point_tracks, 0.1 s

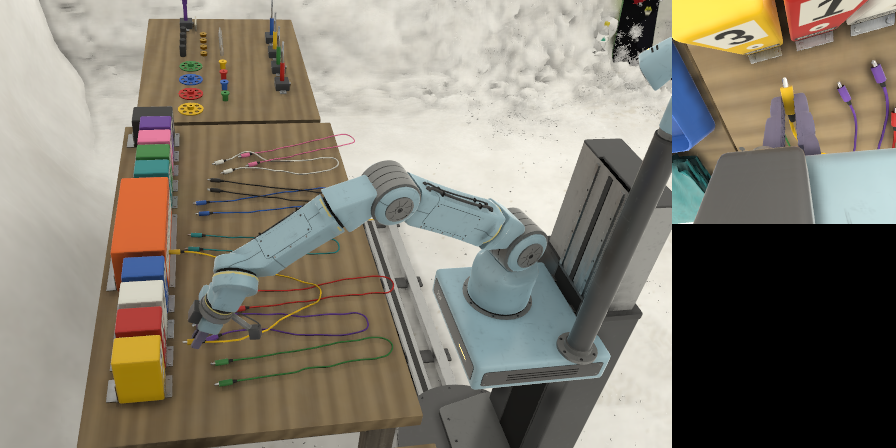R -281 237 1343, -48 72 50, -13 -62 77, 11. Base. Camera 1138, 7 -78 -62
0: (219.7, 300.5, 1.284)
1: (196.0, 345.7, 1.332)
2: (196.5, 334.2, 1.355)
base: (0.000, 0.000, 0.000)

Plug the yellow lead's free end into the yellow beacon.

0: (211.8, 311.1, 1.261)
1: (188.0, 355.0, 1.312)
2: (188.2, 347.2, 1.327)
